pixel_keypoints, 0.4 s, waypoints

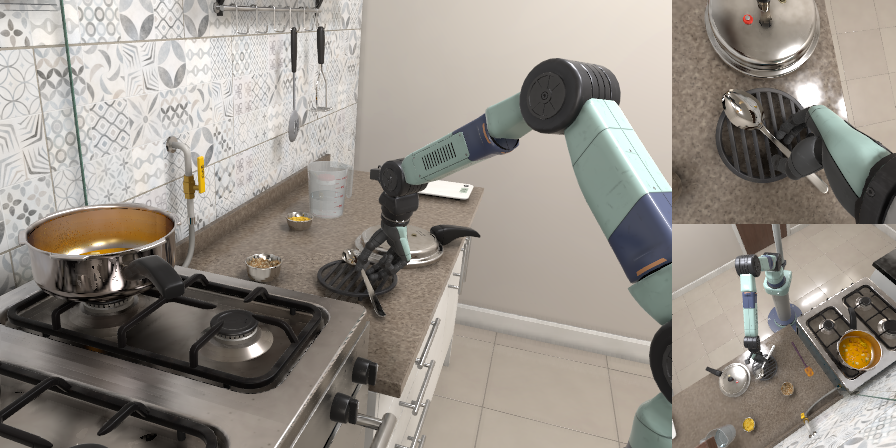R 66 99 1224, -65 73 18, 65 42 63, 25, tips 15 27 124, 24 67 125, 6 67 125, -10 40 65, -21 39 58. Camera 573, 4 -93 -36

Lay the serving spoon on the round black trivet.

R556494481519558496540565500t500492500i500507500m500508500l500500501
